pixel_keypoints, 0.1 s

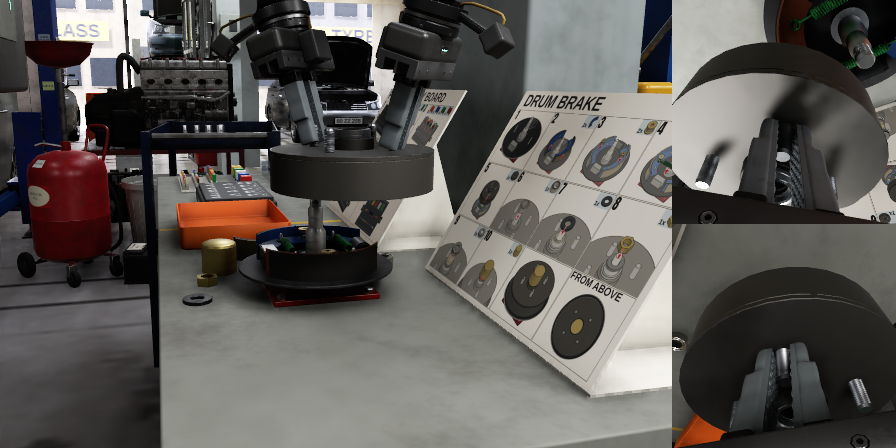R 66 -98 742, -27 90 35, -49 18 -85, 11. L -28 -109 795, 26 97 5, 50 -18 85, 11. Camera 274, 0 -98 -21

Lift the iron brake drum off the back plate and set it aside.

R614219441580385439573387450 L462227449494378443486380454
